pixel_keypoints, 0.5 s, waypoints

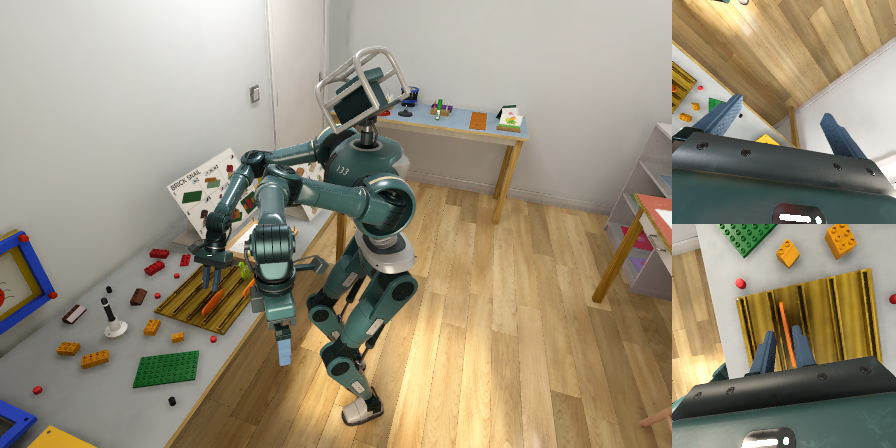R -403 199 1224, -16 98 15, -95 -19 25, 24. L -107 205 720, -3 84 55, 28 53 -80, 110. Base. Camera 932, 3 -84 -55

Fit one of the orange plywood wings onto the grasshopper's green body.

R376560500377616499366612499 L439589500 B500500500
